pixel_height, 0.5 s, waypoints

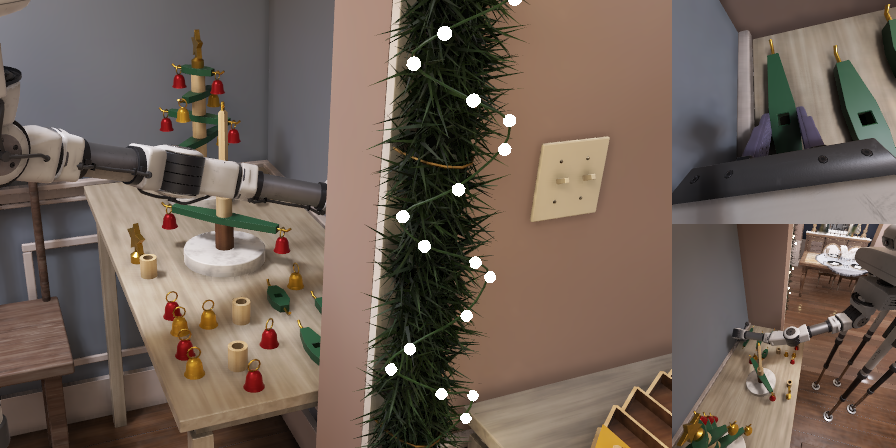R 134 780 1347, 31 73 -60, -89 0 -46, 35. Base. Camera 800, 2 41 91, 100 -4 0

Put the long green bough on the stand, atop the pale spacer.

R380254131501494500490 B500500500
